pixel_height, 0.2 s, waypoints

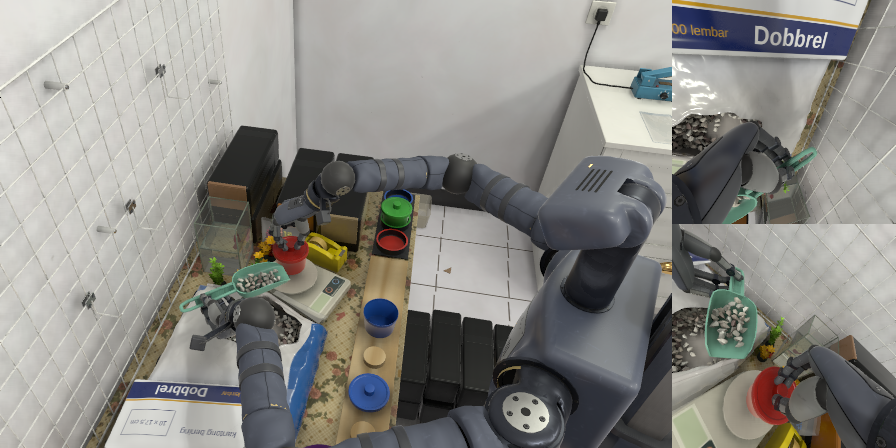R -82 901 917, 0 100 0, -100 0 10, 13, tips 15 32 124, 24 59 125, 6 62 125, -10 43 56, -22 42 51. L -250 901 739, -61 10 78, -4 -99 9, 0, tips 15 -39 124, 21 -53 125, 4 -51 126, -12 -50 119, -28 -48 109. Base. Camera 1044, 2 67 74, 100 -3 0

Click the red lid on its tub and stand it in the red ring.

R295242150500500500487t501513496i499495498m500493497r500500500l500500500 L205301142500500500500t506472487i499516493m501508496r501503499l500502499 B500500500
